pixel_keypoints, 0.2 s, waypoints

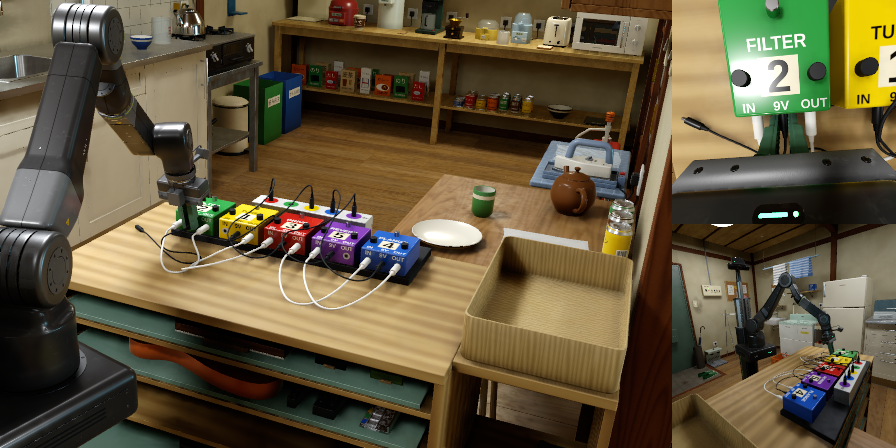R -343 -2 1773, 4 81 58, 93 18 -32, 11. Base. Camera 720, 5 -93 -37

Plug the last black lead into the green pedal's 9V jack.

R346433500347495501363500499
